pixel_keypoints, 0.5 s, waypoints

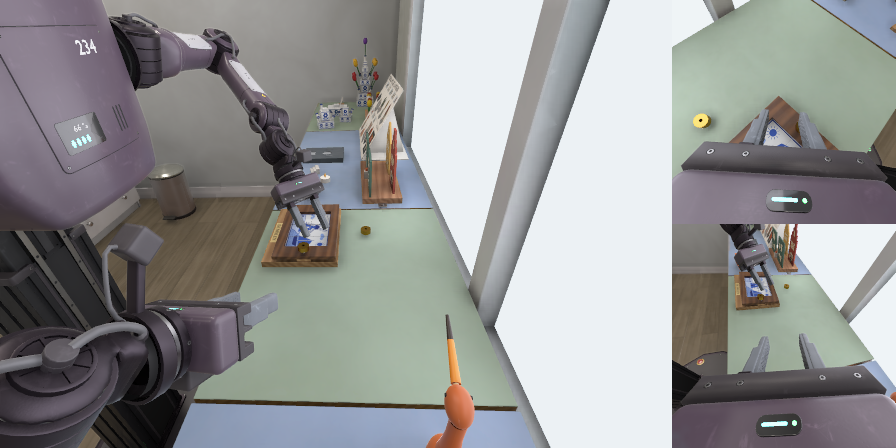R -103 95 375, 34 -4 94, 94 -6 -34, 43. L -48 9 723, 43 90 -5, -80 35 -49, 43. Base. Camera 482, -4 -84 -54

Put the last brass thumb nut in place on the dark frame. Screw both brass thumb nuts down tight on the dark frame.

R418500999430546851464546884 L491417478499496540511477557 B500500500
